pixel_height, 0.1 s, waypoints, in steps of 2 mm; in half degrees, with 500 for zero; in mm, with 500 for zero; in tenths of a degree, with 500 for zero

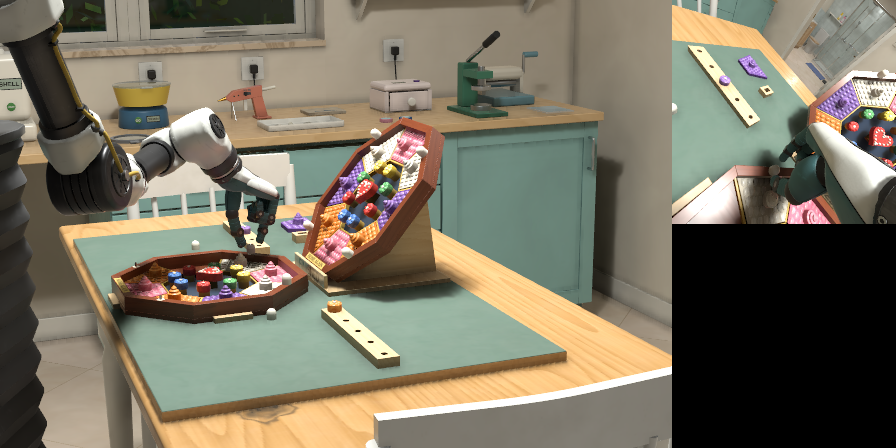R -156 477 1883, 0 100 0, 77 0 64, 13, tips 15 27 124, 16 65 126, 7 45 65, -10 42 57, -22 41 52. Base. Camera 1331, 0 24 97, 100 2 0

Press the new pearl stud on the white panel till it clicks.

R250233430500500499501t500500500i500501500m500500505r500498506l501499503 B500500500
